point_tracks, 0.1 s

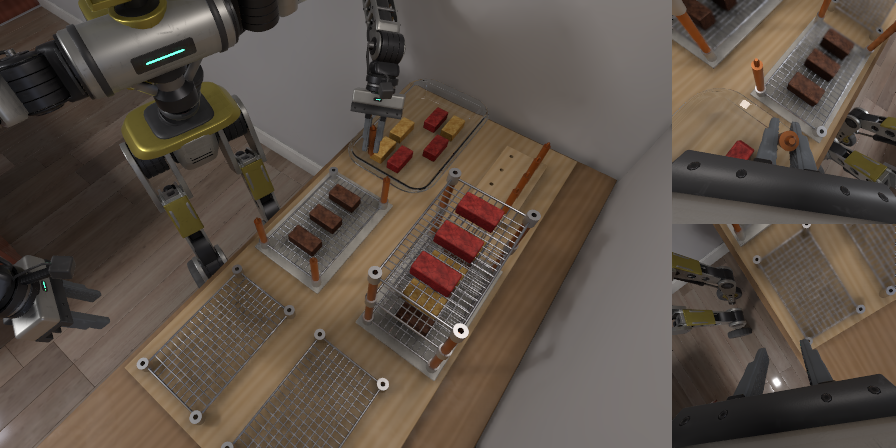R -387 136 655, 30 34 89, 53 72 -45, 42. L 80 -177 932, -13 90 41, -97 -20 14, 15. Base. Camera 828, -1 -53 -85
0: (20.0, 293.9, 0.548)
1: (88.9, 292.3, 0.669)
2: (99.0, 323.9, 0.641)
10: (379.2, 91.0, 0.884)
11: (362.7, 144.1, 0.935)
12: (377.5, 146.8, 0.930)
base: (0.000, 0.000, 0.000)

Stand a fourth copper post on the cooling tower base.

0: (20.2, 294.0, 0.548)
1: (89.1, 292.3, 0.670)
2: (99.2, 323.9, 0.641)
10: (365.3, 93.8, 0.882)
11: (348.1, 145.7, 0.934)
12: (356.2, 148.3, 0.930)
